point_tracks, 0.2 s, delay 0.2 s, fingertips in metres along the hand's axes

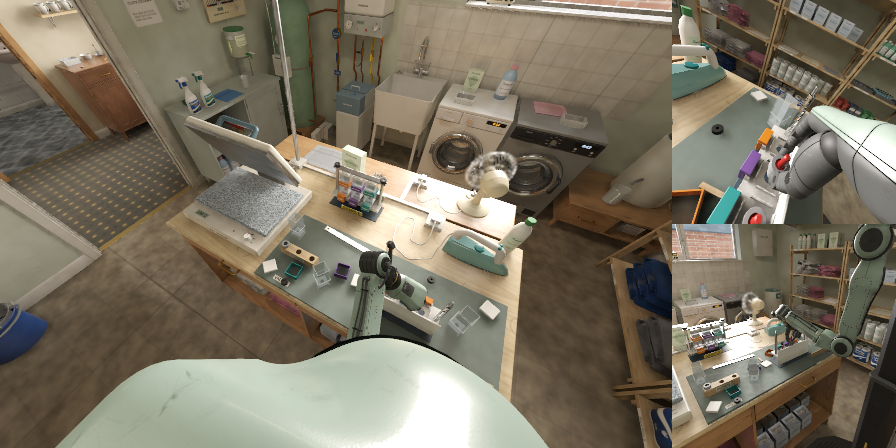R 249 252 821, 11 47 87, 86 39 -32, 15, tips 21 31 149, 21 76 150, 8 54 76, -14 52 67. Base. Camera 944, 0 -63 -78
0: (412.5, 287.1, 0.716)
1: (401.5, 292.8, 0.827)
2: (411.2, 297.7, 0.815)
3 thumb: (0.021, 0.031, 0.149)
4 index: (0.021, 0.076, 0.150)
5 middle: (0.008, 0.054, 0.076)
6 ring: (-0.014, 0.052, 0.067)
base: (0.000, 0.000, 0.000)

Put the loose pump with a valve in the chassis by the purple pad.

0: (412.1, 285.4, 0.730)
1: (402.5, 294.4, 0.834)
2: (408.0, 297.2, 0.828)
3 thumb: (0.023, 0.049, 0.144)
4 index: (0.024, 0.057, 0.145)
